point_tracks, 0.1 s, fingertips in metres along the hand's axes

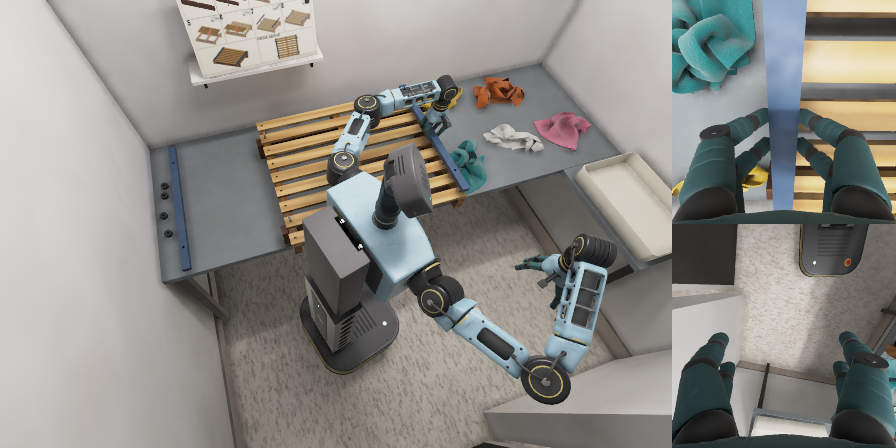R 575 164 979, -2 47 88, -53 -75 39, 112, tips 19 -66 131, 19 66 131, -19 66 131, -19 -66 131. L 395 -381 1443, -1 49 87, -95 27 -16, 23, tips 19 19 130, 19 -20 131, -19 -20 131, -19 19 131. Base. Camera 1245, 2 -47 -88
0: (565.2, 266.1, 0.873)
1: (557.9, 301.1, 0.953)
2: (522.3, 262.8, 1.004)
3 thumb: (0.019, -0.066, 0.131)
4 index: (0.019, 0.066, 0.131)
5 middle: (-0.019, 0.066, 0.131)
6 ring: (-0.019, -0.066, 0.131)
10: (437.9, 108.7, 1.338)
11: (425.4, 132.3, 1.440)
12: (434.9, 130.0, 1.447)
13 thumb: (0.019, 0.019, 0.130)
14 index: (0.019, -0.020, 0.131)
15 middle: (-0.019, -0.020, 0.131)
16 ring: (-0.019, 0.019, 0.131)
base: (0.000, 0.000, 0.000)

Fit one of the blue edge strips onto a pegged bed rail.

0: (565.2, 266.1, 0.873)
1: (557.9, 301.1, 0.953)
2: (522.2, 262.8, 1.004)
10: (437.5, 109.9, 1.343)
11: (426.7, 132.9, 1.446)
12: (433.0, 131.4, 1.450)
13 thumb: (0.019, -0.001, 0.122)
14 index: (0.019, 0.013, 0.113)
15 middle: (-0.019, 0.013, 0.114)
16 ring: (-0.019, -0.014, 0.114)
